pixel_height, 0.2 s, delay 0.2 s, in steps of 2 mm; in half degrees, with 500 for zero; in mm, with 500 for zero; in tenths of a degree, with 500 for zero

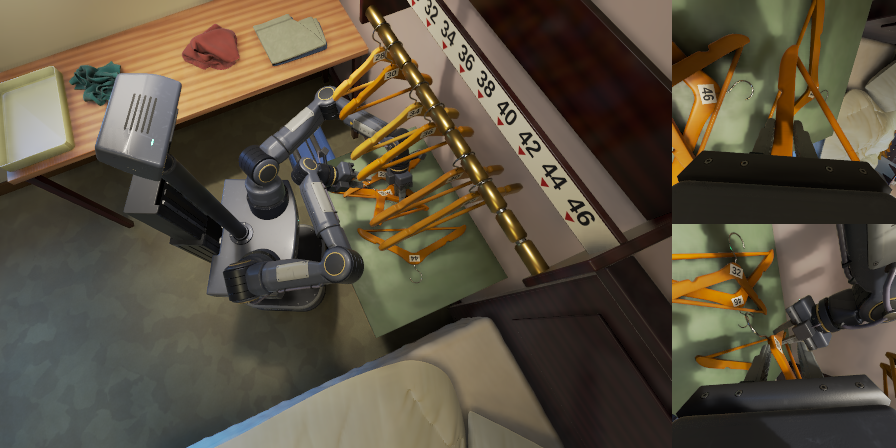R 53 971 478, 82 56 12, 54 -83 16, 38. L 188 1070 460, 12 87 -49, 30 -50 -81, 26. Base. Camera 1966, -4 95 32, 100 4 0

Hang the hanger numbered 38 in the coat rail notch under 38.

R365189493467490496500 L399196448500500500474 B500500500
